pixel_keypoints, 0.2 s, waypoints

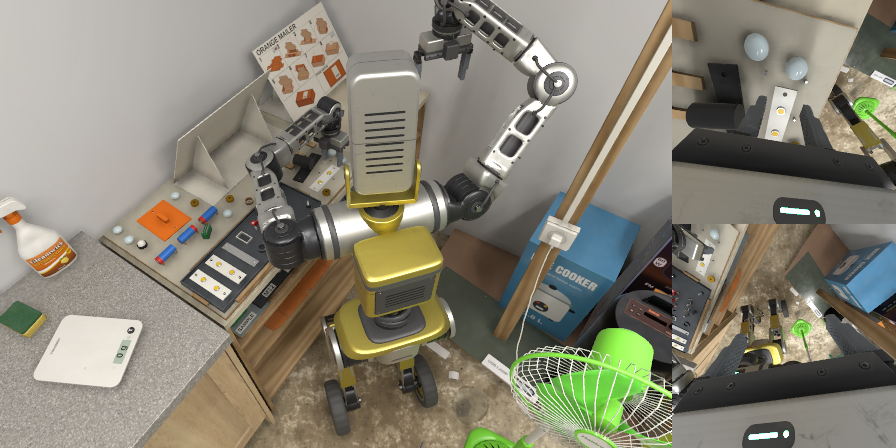R 258 -363 1099, 5 62 78, 96 -25 13, 110. L -11 -218 1486, 5 62 78, 81 43 -39, 48. Base. Camera 1088, -6 -62 -78

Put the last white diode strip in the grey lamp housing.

R608214500 L489362483499409484483398484
